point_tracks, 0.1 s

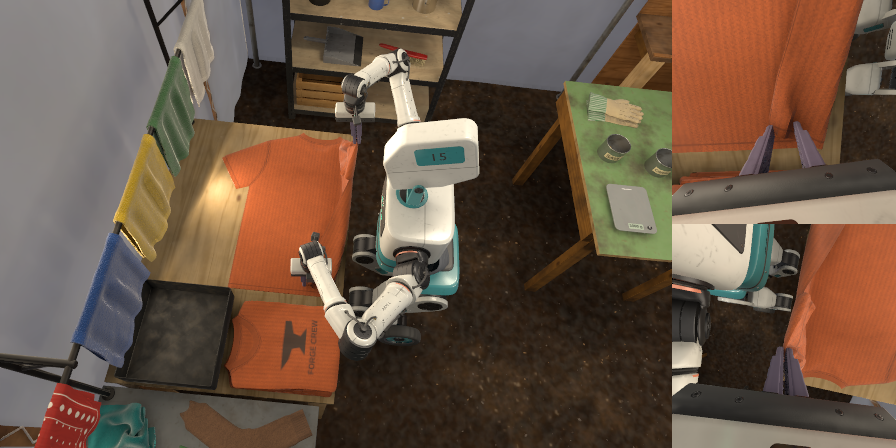R 75 -304 1608, 8 47 88, -99 -4 11, 4. L -86 202 1555, -5 45 89, 100 1 6, 36. Base. Camera 2304, 6 -45 -89
0: (354.7, 115.6, 1.502)
1: (359.4, 138.4, 1.607)
2: (352.7, 138.3, 1.609)
10: (310.3, 268.7, 1.449)
11: (318.3, 281.2, 1.557)
12: (302.1, 281.3, 1.554)
base: (0.000, 0.000, 0.000)

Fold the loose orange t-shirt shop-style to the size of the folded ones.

0: (354.7, 115.7, 1.502)
1: (359.6, 138.4, 1.606)
2: (352.5, 138.3, 1.609)
10: (310.4, 268.7, 1.449)
11: (318.0, 281.2, 1.557)
12: (302.5, 281.3, 1.554)
